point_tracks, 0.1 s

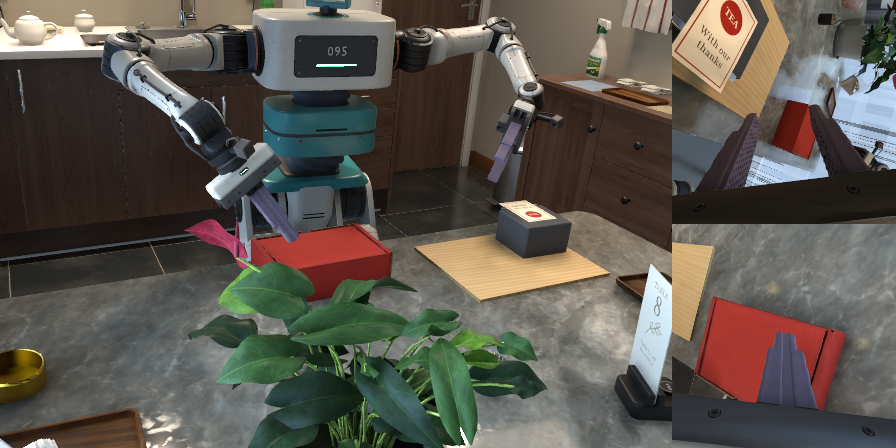R -85 19 1259, 56 75 36, -72 65 -24, 0. L 371 -131 1566, -45 71 -53, 3 -58 -81, 58. Base. Camera 660, 5 -91 -40
0: (249.7, 183.4, 1.216)
1: (292.9, 229.7, 1.262)
2: (285.0, 236.8, 1.257)
10: (512.8, 132.2, 1.630)
11: (500.3, 154.5, 1.534)
12: (492.7, 176.6, 1.598)
base: (0.000, 0.000, 0.000)

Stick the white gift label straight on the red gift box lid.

0: (249.9, 183.5, 1.216)
1: (293.1, 229.8, 1.262)
2: (285.0, 237.0, 1.257)
10: (525.4, 130.3, 1.659)
11: (518.2, 150.2, 1.557)
12: (505.6, 173.3, 1.623)
